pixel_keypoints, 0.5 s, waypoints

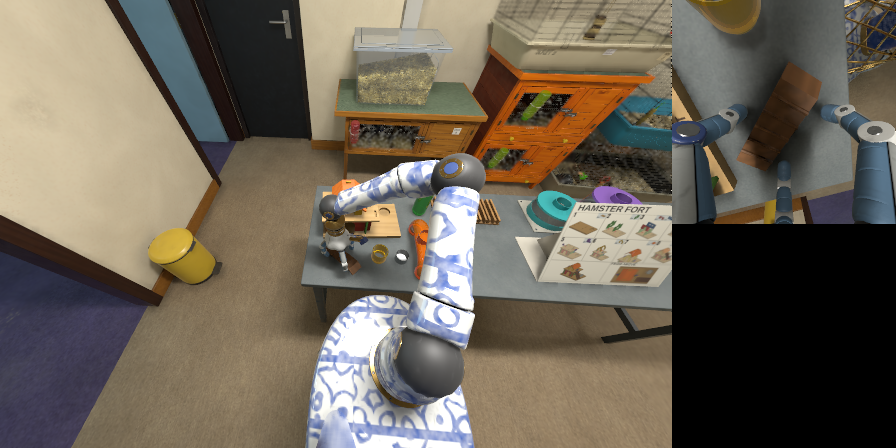R 19 119 832, 12 67 73, -72 57 -40, 92, tips 0 -54 146, 46 27 146, -47 27 146. Base. Camera 784, 0 -58 -82

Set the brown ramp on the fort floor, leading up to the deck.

R500520516513538512494563518t500506500i496498500m499500500 B500500500
